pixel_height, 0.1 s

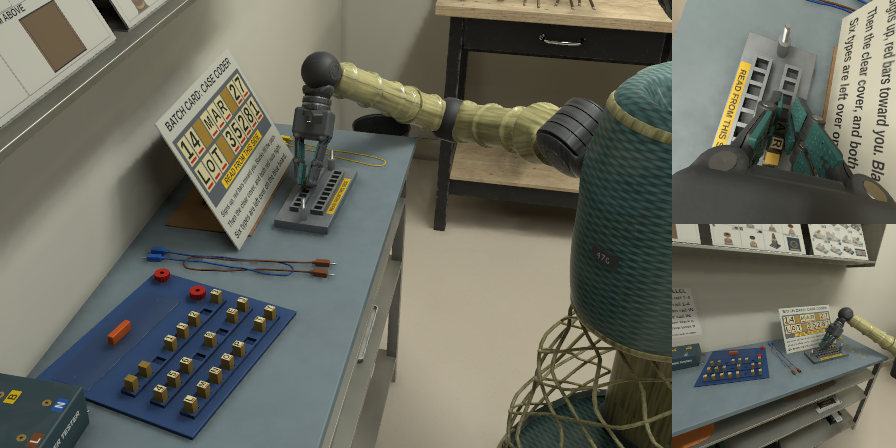R -58 877 1615, -13 85 -51, -97 0 25, 15. Base. Camera 939, 0 52 85, 100 -1 0

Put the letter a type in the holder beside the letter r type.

R305176062500500500510 B500500500
